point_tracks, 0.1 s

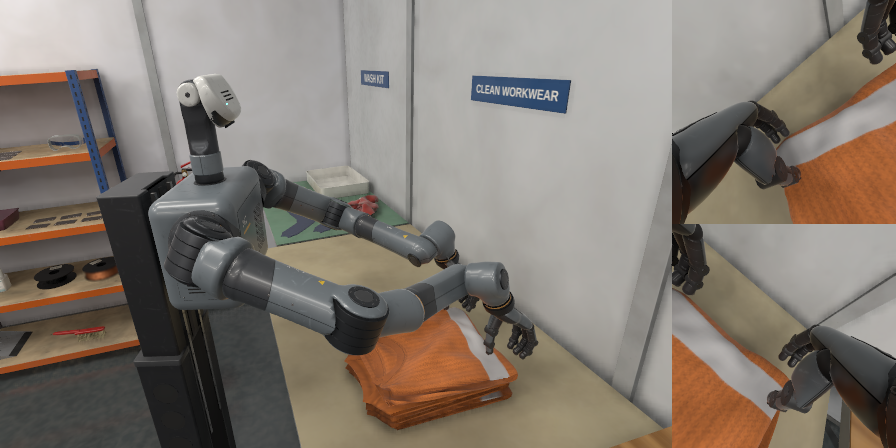R 396 293 979, -11 94 32, 95 0 30, 51, tips 17 13 124, 27 80 125, 6 80 124, -16 80 121. L 341 228 1158, -16 93 32, -96 -6 -29, 50, tips 17 -14 124, 27 -80 125, 6 -80 125, -16 -80 121. Base. Camera 791, -6 -92 -38
0: (513.7, 301.9, 0.940)
1: (488.7, 347.4, 0.968)
2: (513.4, 344.9, 0.990)
3: (0.017, 0.013, 0.124)
4: (0.027, 0.080, 0.125)
5: (0.006, 0.080, 0.124)
6: (-0.016, 0.080, 0.121)
10: (467.2, 265.6, 1.120)
11: (445.2, 303.9, 1.148)
12: (466.8, 304.1, 1.168)
13: (0.017, -0.014, 0.124)
14: (0.027, -0.080, 0.125)
15: (0.006, -0.080, 0.125)
16: (-0.016, -0.080, 0.121)
base: (0.000, 0.000, 0.000)

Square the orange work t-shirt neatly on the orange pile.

0: (514.8, 309.7, 0.950)
1: (490.4, 354.6, 0.979)
2: (514.9, 351.7, 1.000)
3: (0.017, 0.014, 0.124)
5: (0.006, 0.080, 0.125)
6: (-0.015, 0.080, 0.121)
10: (468.8, 272.4, 1.128)
11: (447.0, 310.3, 1.157)
12: (468.3, 310.2, 1.177)
14: (0.026, -0.081, 0.124)
